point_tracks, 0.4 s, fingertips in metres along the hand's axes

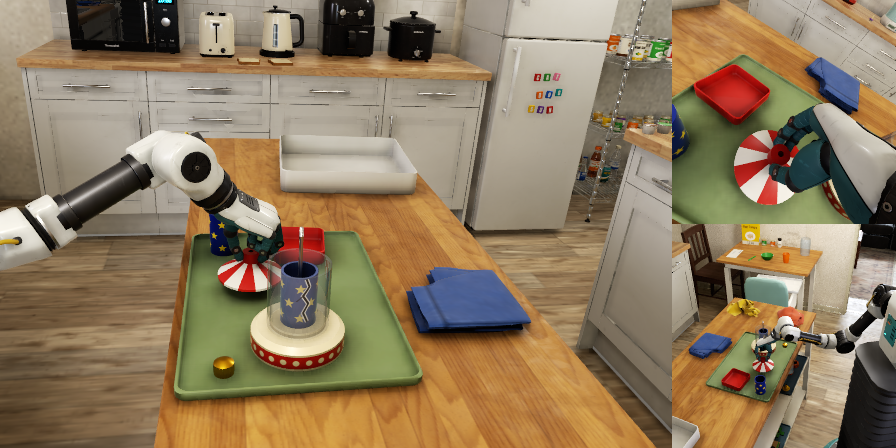R -141 49 983, -13 78 61, 96 -6 27, 20, tips 15 26 124, 24 61 125, 6 61 126, -10 42 56, -22 42 51. Base. Camera 535, 6 -91 -41
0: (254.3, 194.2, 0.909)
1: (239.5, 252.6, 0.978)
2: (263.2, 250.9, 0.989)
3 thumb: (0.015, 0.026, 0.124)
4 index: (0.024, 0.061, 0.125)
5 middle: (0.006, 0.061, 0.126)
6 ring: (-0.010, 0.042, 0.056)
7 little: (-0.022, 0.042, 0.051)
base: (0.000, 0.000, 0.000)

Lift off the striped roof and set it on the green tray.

0: (254.0, 203.1, 0.918)
1: (244.0, 260.8, 0.987)
2: (258.7, 259.6, 0.994)
3 thumb: (0.016, 0.041, 0.121)
4 index: (0.023, 0.054, 0.123)
5 middle: (0.006, 0.054, 0.123)
6 ring: (-0.011, 0.042, 0.056)
7 little: (-0.021, 0.041, 0.052)
